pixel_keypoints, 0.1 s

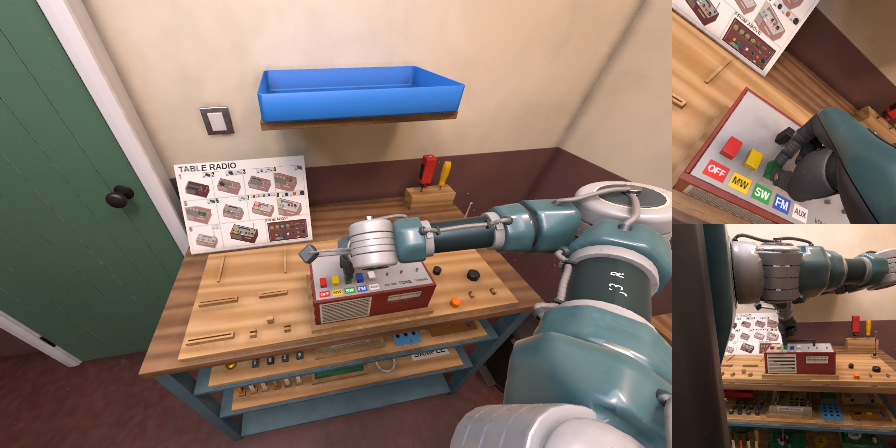R 27 117 595, -1 77 64, -14 -64 76, 0, tips 15 38 124, 16 56 125, 6 44 74, -10 40 66, -22 39 59. Base. Head -31 40. Camera 636, 0 -77 -64

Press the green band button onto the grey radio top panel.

R512516495511575496509566496t501510496i502491496m500500497r500500497l501500497 B500500500
